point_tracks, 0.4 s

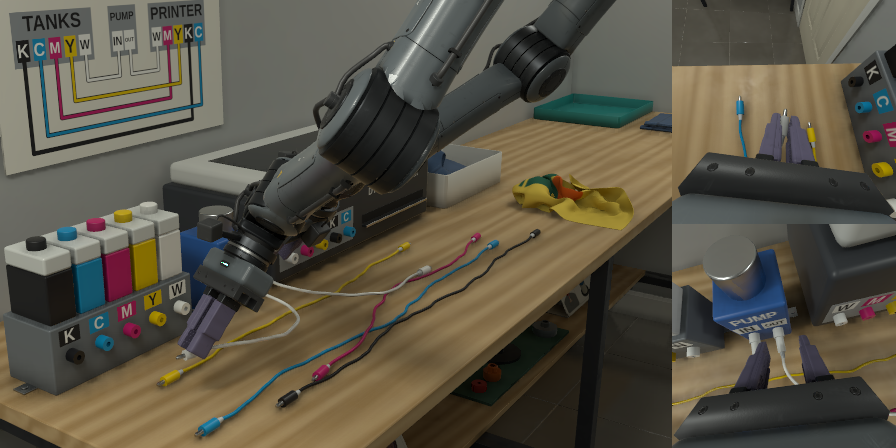R -101 47 1420, -51 61 61, 61 -24 75, 42. L -182 155 1138, -49 85 -17, -65 -23 72, 12. Base. Camera 570, 0 -95 -30
0: (308.9, 206.0, 1.347)
1: (259.4, 257.4, 1.397)
2: (285.0, 247.3, 1.444)
10: (241.5, 263.0, 1.158)
11: (187.7, 338.9, 1.149)
12: (201.1, 347.2, 1.126)
base: (0.000, 0.000, 0.000)

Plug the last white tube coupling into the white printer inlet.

0: (327.0, 201.0, 1.354)
1: (283.9, 247.7, 1.425)
2: (315.5, 240.6, 1.459)
10: (251.2, 259.3, 1.168)
11: (195.7, 330.3, 1.172)
12: (200.3, 336.0, 1.155)
